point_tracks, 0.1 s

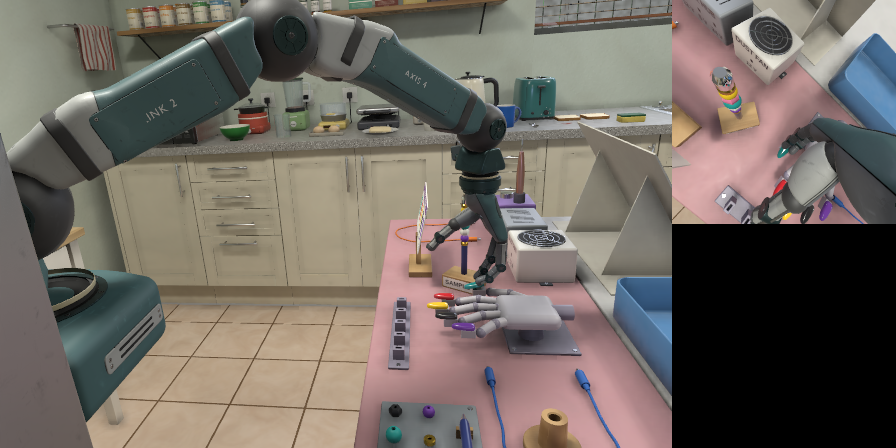R 215 64 851, -53 77 37, 84 55 6, 86, tips 15 -5 124, 21 96 126, 4 97 125. Base. Camera 452, -7 -94 -32
0: (501.1, 206.5, 0.807)
1: (432.0, 243.1, 0.848)
2: (481.4, 275.7, 0.854)
3: (0.015, -0.005, 0.124)
4: (0.021, 0.096, 0.126)
5: (0.004, 0.097, 0.125)
base: (0.000, 0.000, 0.000)

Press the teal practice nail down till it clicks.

0: (500.0, 211.4, 0.810)
1: (430.3, 246.7, 0.850)
2: (480.3, 280.5, 0.856)
4: (0.021, 0.099, 0.126)
5: (0.004, 0.099, 0.125)
